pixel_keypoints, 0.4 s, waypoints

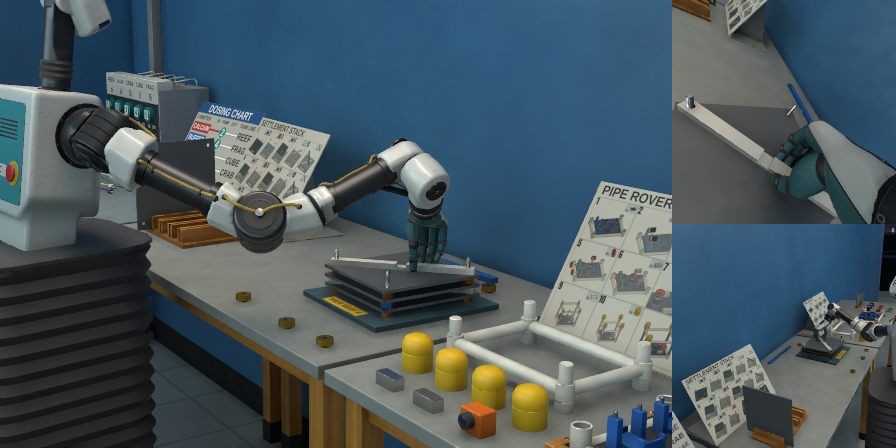R 158 76 2042, -8 96 27, 20 -25 95, 16, tips 15 28 125, 21 60 125, 4 59 125, -13 58 122, -27 55 109. Base. Camera 615, 0 -98 -22

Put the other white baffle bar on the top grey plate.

R583469500575561495579548505t500491500i500512500m500513500r500511499l500518500
